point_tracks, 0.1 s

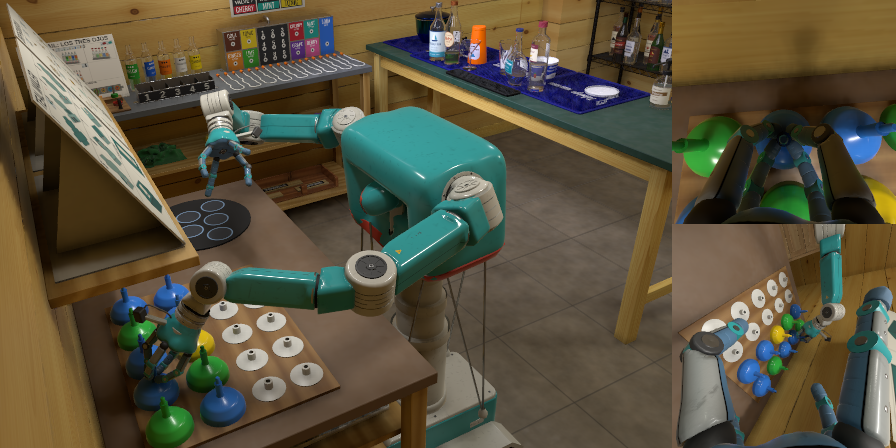R -255 -109 1438, 20 87 -44, -77 -14 -62, 100, tips 0 -57 123, 95 0 110, 0 56 123, -95 0 110. L -344 281 1165, -55 81 18, -79 -58 19, 12, tips 0 12 123, 12 0 123, 0 -13 124, -13 0 123. Base. Camera 871, -5 -87 -49
0: (220.3, 135.0, 1.491)
1: (248.2, 181.2, 1.475)
2: (203.1, 171.8, 1.401)
3: (0.000, -0.057, 0.123)
4: (0.095, 0.000, 0.110)
5: (0.000, 0.056, 0.123)
6: (-0.095, 0.000, 0.110)
10: (185.4, 321.6, 1.143)
11: (147.2, 366.0, 1.168)
12: (159.7, 376.5, 1.162)
13: (0.000, 0.012, 0.123)
14: (0.012, 0.000, 0.123)
15: (0.000, -0.013, 0.124)
16: (-0.013, 0.000, 0.123)
base: (0.000, 0.000, 0.000)

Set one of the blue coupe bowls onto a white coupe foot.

0: (220.0, 136.4, 1.488)
1: (248.1, 182.7, 1.472)
2: (202.5, 173.3, 1.398)
4: (0.097, 0.000, 0.108)
5: (0.000, 0.057, 0.124)
6: (-0.097, 0.000, 0.108)
10: (185.5, 313.3, 1.136)
11: (149.2, 360.0, 1.160)
12: (157.0, 366.6, 1.156)
13: (0.000, 0.004, 0.118)
14: (0.000, 0.000, 0.116)
15: (0.000, 0.002, 0.115)
16: (0.002, 0.000, 0.116)
